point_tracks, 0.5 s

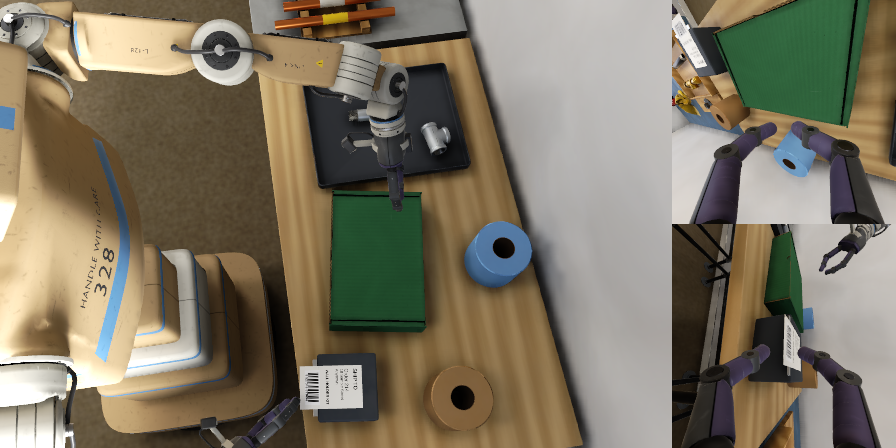R -85 326 1049, 68 -56 48, 35 -32 -88, 32, tips 0 -25 146, 0 24 147. L 118 -47 1096, 18 79 58, 15 -60 78, 16, tips 0 16 146, 0 -16 147. Base. Camera 1181, 1 -34 -94
0: (237.1, 454.3, 0.992)
1: (283.7, 405.0, 1.072)
2: (292.0, 403.7, 1.027)
3: (0.000, -0.025, 0.146)
4: (0.000, 0.024, 0.147)
10: (389.7, 142.1, 1.026)
11: (398.4, 192.7, 1.110)
12: (397.2, 203.6, 1.082)
13: (0.000, 0.016, 0.146)
14: (0.000, -0.016, 0.147)
base: (0.000, 0.000, 0.000)

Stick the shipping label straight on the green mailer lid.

0: (244.9, 445.9, 0.999)
1: (291.4, 397.3, 1.075)
2: (298.2, 396.0, 1.038)
3: (0.000, -0.020, 0.146)
4: (0.000, 0.019, 0.147)
10: (389.5, 141.8, 1.027)
11: (398.2, 192.3, 1.110)
12: (397.1, 203.2, 1.082)
14: (0.000, -0.017, 0.147)
